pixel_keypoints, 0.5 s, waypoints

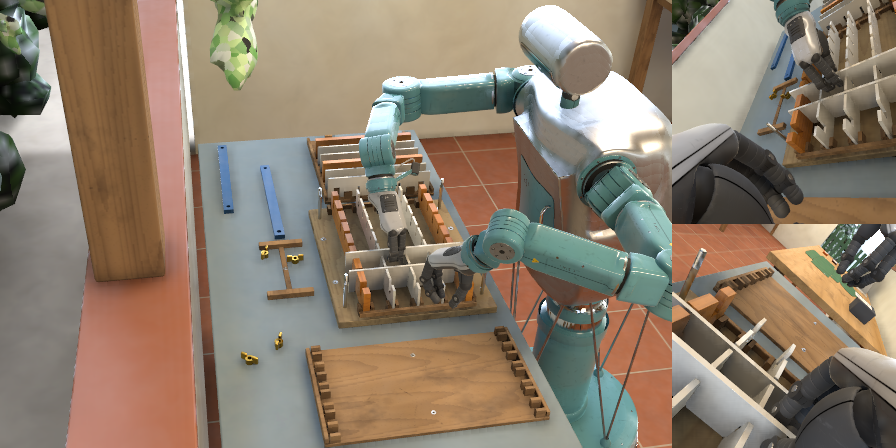R 123 64 1790, 2 84 54, 16 53 -83, 0, tips 16 39 124, 23 53 126, 7 53 125. L 200 134 1521, -2 82 57, 76 38 -52, 16, tips 15 -31 124, 23 -62 126, 6 -62 126. Base. Camera 1933, 2 -83 -56

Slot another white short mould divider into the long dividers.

R557480504t500499500i500500500m500500500 L615529500615613501601603499t500500500i500500500 B500500500
